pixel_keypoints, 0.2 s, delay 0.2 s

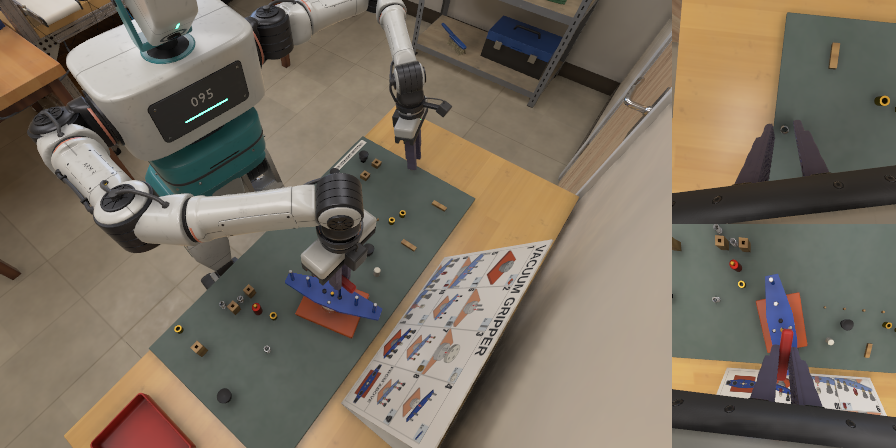R 7 103 726, 1 51 86, 67 -64 37, 15. L 216 -177 1052, 21 57 79, -39 79 -47, 30. Base. Camera 863, -2 -52 -86

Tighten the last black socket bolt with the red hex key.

R503538508501588509505574504 L574353500 B500500500
